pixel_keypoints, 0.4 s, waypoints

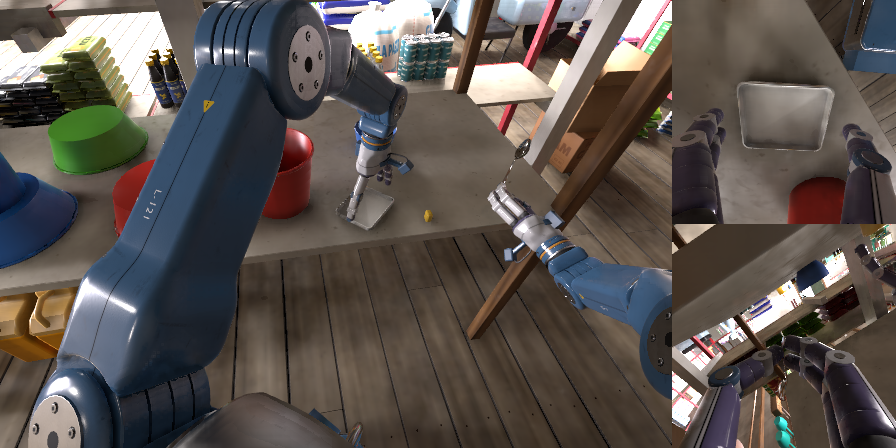R 359 -67 710, -31 -72 62, -84 -9 -53, 0, tips 0 -9 144, 12 7 146, -12 6 146. L 76 -66 759, -2 65 76, -57 62 -54, 126, tips 0 75 146, 12 -74 147, -12 -74 147. Camera 1289, -1 -67 -75

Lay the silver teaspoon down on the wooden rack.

R701514500666454500661452500t500511495i500490496m500492496 L535411535513498532545445529t500500500i500500500m500501500
